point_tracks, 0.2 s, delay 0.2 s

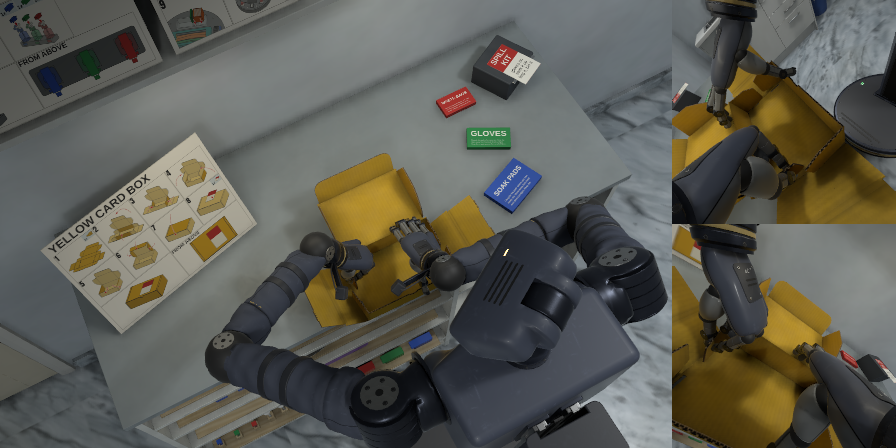R 171 86 1725, 0 36 93, -40 -86 33, 96, tips 15 -37 105, 21 130 107, 4 129 109, -12 131 104, -31 125 83. L 42 126 1742, -11 46 88, -92 28 -26, 0, tips 17 -39 124, 17 -51 125, 6 -45 63, -10 -43 56, -22 -42 51. Base. Camera 2530, -9 -41 -91
0: (413.8, 243.0, 1.613)
1: (419.4, 282.1, 1.706)
2: (397.7, 238.6, 1.744)
3: (0.015, -0.037, 0.105)
4: (0.021, 0.130, 0.107)
5: (0.004, 0.129, 0.109)
6: (-0.012, 0.131, 0.104)
7: (-0.031, 0.125, 0.083)
10: (359.8, 254.9, 1.636)
11: (349.0, 278.1, 1.739)
12: (356.8, 275.5, 1.744)
13: (0.017, -0.039, 0.124)
14: (0.017, -0.051, 0.125)
15: (0.006, -0.045, 0.063)
16: (-0.010, -0.043, 0.056)
17: (-0.022, -0.042, 0.051)
base: (0.000, 0.000, 0.000)

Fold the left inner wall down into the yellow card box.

0: (412.3, 240.3, 1.617)
1: (418.0, 278.9, 1.711)
2: (396.4, 235.4, 1.748)
3: (0.014, -0.034, 0.108)
4: (0.021, 0.130, 0.108)
7: (-0.031, 0.126, 0.084)
10: (359.6, 255.3, 1.641)
11: (348.8, 278.8, 1.744)
12: (356.7, 276.2, 1.749)
13: (0.017, -0.069, 0.110)
14: (0.022, -0.027, 0.113)
16: (-0.011, -0.043, 0.055)
17: (-0.021, -0.042, 0.051)
